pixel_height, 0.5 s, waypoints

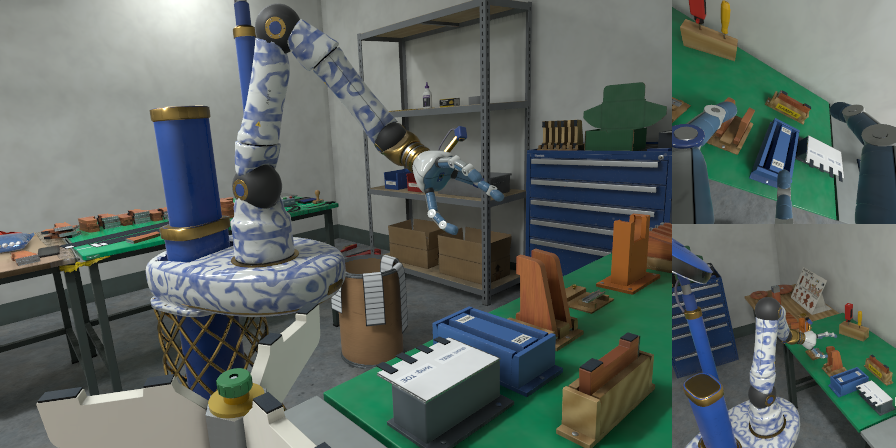R 246 168 863, 52 46 -72, -81 -1 -59, 115, tips 0 -67 147, 57 33 147, -56 33 147. Base. Camera 431, -2 22 98, 100 8 0

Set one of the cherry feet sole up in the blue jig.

R491246162479499484466t500513500i482489500m518489500 B500500500
